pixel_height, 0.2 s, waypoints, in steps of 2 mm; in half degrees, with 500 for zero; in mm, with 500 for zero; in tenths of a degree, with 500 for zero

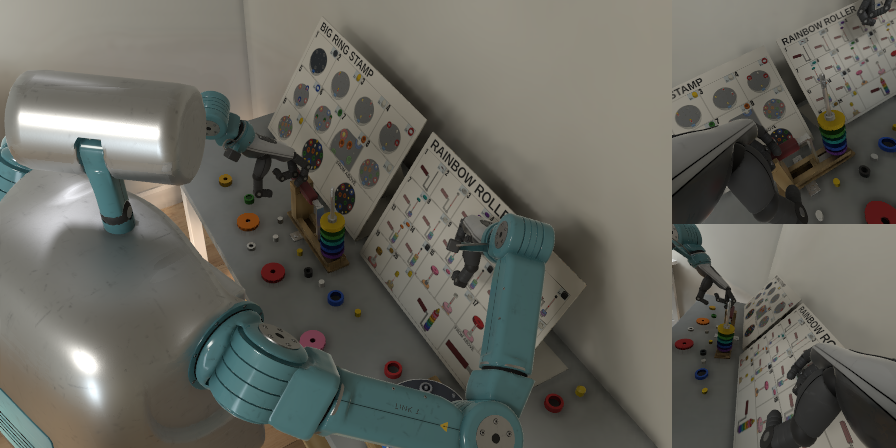R 209 973 844, -31 95 4, 11 0 99, 32, tips 16 14 109, 15 80 109, 7 44 74. L -94 1055 1100, 15 95 -27, -88 0 -48, 31, tips 16 -15 108, 16 -78 108, 7 -43 74. Base. Camera 1975, 1 72 69, 100 -1 0

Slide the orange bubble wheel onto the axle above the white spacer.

R454263501500500500501t500500500i501500500m500500499 L261190453500500500501t500500500i500500500m500500500 B500500500
